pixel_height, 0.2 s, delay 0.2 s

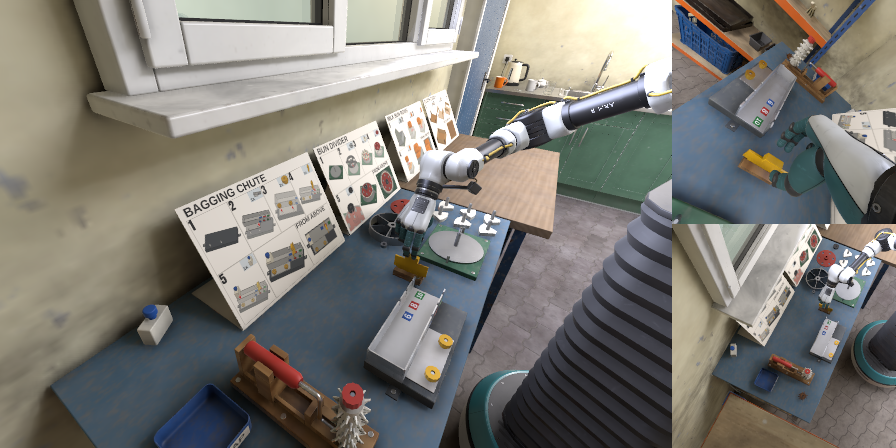R 224 486 628, 0 100 0, -55 0 -84, 36, tips 15 21 124, 24 72 126, 7 72 125, -10 40 66, -21 39 60. Base. Camera 586, 2 55 83, 100 -4 0

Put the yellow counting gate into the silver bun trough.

R412254078500501500499t500500500i500499500r500500500l501500499 B500500500
